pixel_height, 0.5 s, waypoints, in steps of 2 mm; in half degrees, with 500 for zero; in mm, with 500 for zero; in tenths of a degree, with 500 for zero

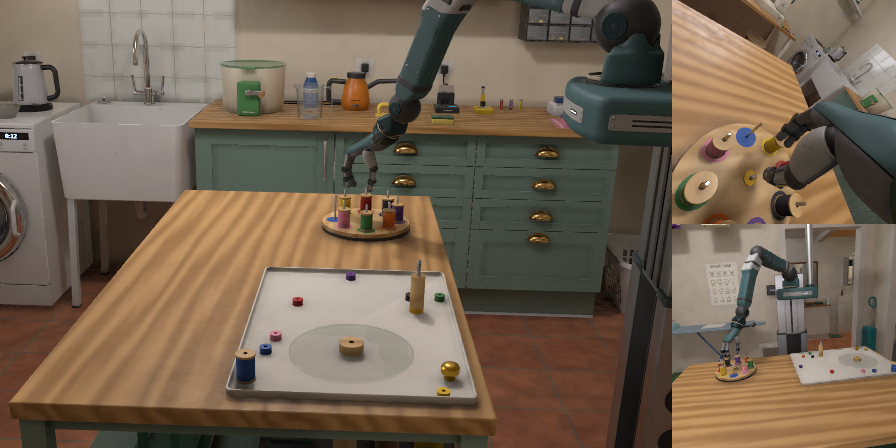R 71 494 1870, -1 100 1, -73 -1 68, 42, tips 15 18 124, 24 76 125, 6 76 125. Base. Camera 1469, 1 31 95, 100 -2 0

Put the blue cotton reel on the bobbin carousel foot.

R340204489502463502501t500500500i500500500m500500500 B500500500
